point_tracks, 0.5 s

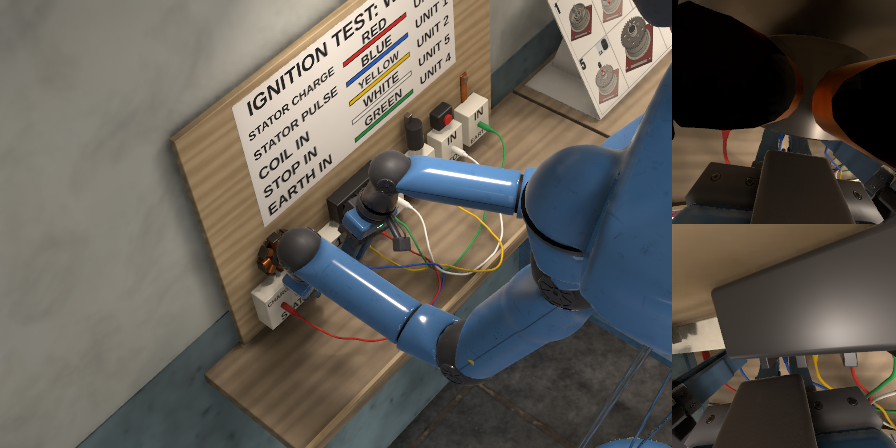R 30 55 1878, -28 64 72, 69 -39 61, 18. L -33 109 1842, 11 30 95, 61 -77 17, 18. Base. Camera 2397, -12 -65 -75
0: (371.1, 211.0, 1.791)
1: (344.3, 257.2, 1.866)
2: (358.1, 248.8, 1.889)
10: (307.9, 266.0, 1.728)
11: (323.3, 275.1, 1.845)
12: (310.5, 291.5, 1.839)
base: (0.000, 0.000, 0.000)

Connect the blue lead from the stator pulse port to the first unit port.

0: (378.9, 201.8, 1.773)
1: (344.3, 253.1, 1.837)
2: (372.9, 235.5, 1.884)
10: (309.1, 262.9, 1.704)
11: (330.8, 263.4, 1.824)
12: (304.0, 297.5, 1.811)
